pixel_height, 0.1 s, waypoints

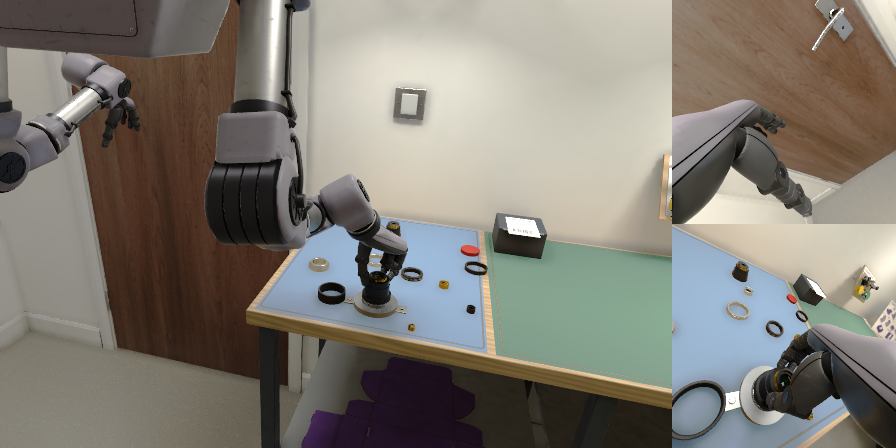R 107 476 829, 0 100 1, 81 0 59, 38, tips 17 19 124, 23 70 125, 5 73 125, -12 43 55, -28 40 50. L -546 292 1188, -25 94 24, -23 18 -96, 96, tips 15 12 123, 26 -105 124, 5 -106 125, -16 -106 122, -40 -102 103. Base. Camera 544, 2 40 92, 100 -5 0

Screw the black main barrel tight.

R377276068499501500499t500499500i500501501r500500500l500500500 L119133252500500500500 B500499500
